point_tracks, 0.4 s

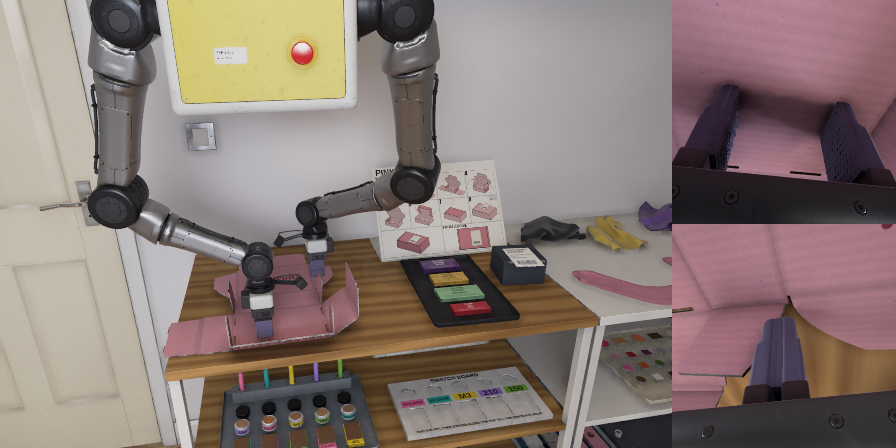R -52 133 1340, 6 97 25, -15 -24 96, 0. L -176 247 1185, 4 93 37, 16 36 -92, 63. Base. Camera 677, -3 -93 -37
0: (313.6, 229.4, 1.309)
1: (316.9, 272.0, 1.330)
2: (316.0, 269.6, 1.349)
10: (259.0, 280.1, 1.141)
11: (264.0, 332.6, 1.147)
12: (263.2, 314.1, 1.224)
base: (0.000, 0.000, 0.000)

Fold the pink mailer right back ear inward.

0: (317.1, 228.7, 1.221)
1: (319.3, 271.1, 1.264)
2: (318.3, 267.2, 1.282)
10: (258.7, 282.9, 1.143)
11: (263.7, 335.3, 1.150)
12: (262.9, 316.5, 1.226)
